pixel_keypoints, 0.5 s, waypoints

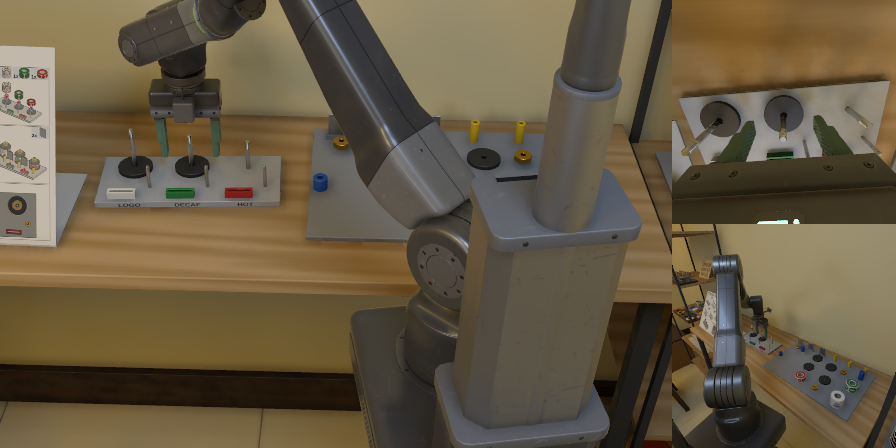R -242 -127 1631, -1 78 62, 100 -1 3, 74. Base. Camera 975, 1 -78 -62

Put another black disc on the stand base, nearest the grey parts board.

R385251477 B500500500
